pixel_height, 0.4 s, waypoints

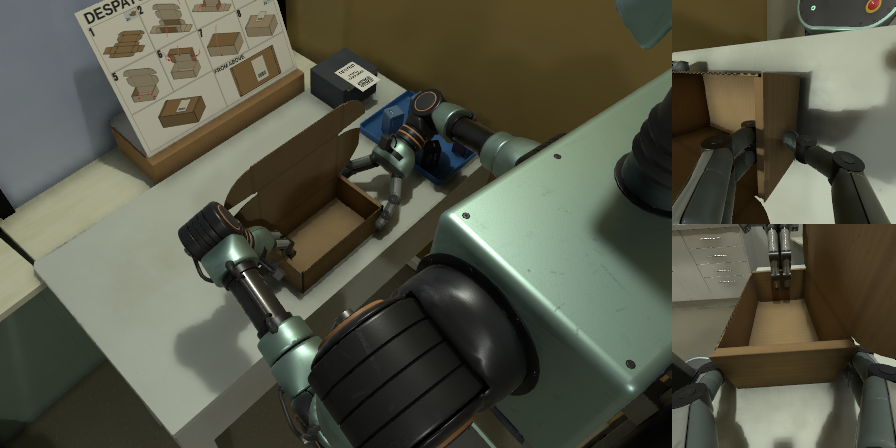R 67 888 725, -63 47 -62, -70 0 71, 116, tips 0 -66 147, 12 67 147, -12 67 147. L -85 886 576, 34 87 35, -61 49 -62, 5, tips 0 7 141, 12 -16 147, -12 -16 147. Base. Camera 926, 2 80 60, 100 -3 0

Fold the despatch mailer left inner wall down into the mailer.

R357201038500499500510t500493500i500506500m500507500 L276262040500500500505t500503500i500498500m500498500 B500500500
